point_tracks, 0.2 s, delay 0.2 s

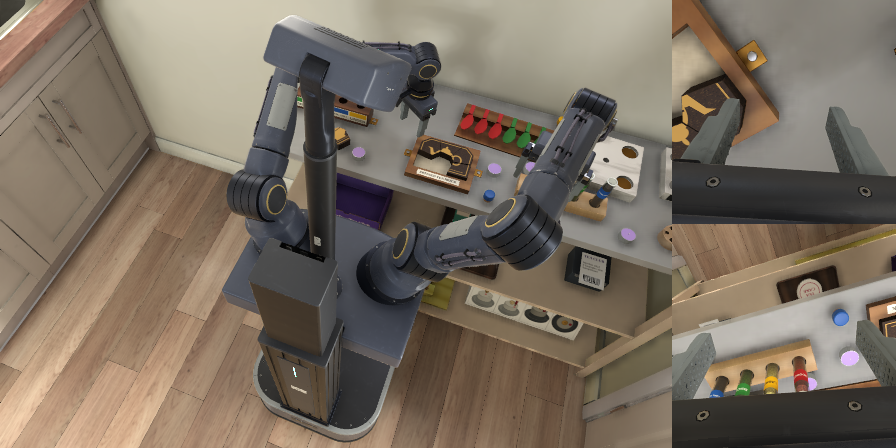R 457 -90 1089, -1 51 86, -84 -46 27, 110. L 216 -284 1405, -1 51 86, -54 -73 43, 67. Base. Camera 2045, 1 -51 -86
0: (565.4, 147.1, 0.986)
1: (572.0, 195.4, 1.072)
2: (515.3, 169.3, 1.107)
10: (417.8, 91.3, 1.302)
11: (402.2, 113.0, 1.424)
12: (420.7, 132.6, 1.386)
base: (0.000, 0.000, 0.000)

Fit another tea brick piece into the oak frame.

0: (565.4, 147.1, 0.986)
1: (572.0, 195.4, 1.072)
2: (515.4, 169.3, 1.107)
10: (386.2, 67.4, 1.339)
11: (370.4, 92.9, 1.456)
12: (394.3, 106.9, 1.428)
